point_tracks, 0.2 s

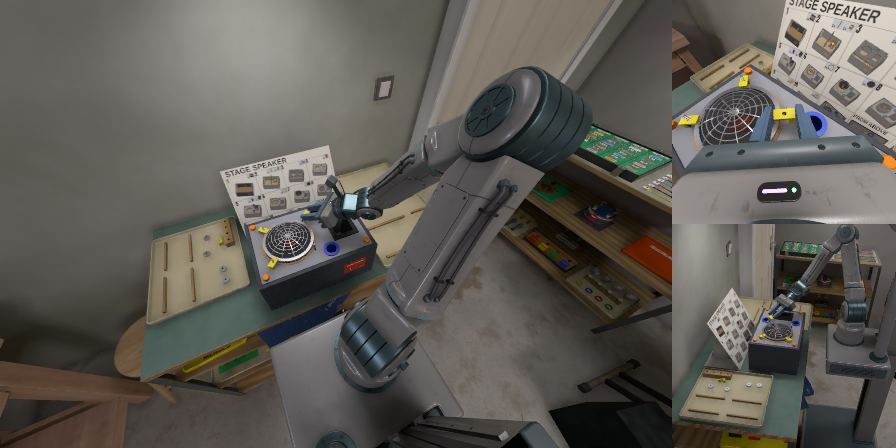R -90 -36 719, -80 8 59, 37 -72 59, 31. Base. Camera 1599, 0 -64 -77
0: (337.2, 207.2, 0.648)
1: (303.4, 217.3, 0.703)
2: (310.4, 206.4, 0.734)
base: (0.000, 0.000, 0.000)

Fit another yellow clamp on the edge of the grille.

0: (335.9, 207.0, 0.650)
1: (304.4, 213.7, 0.715)
2: (307.2, 209.3, 0.727)
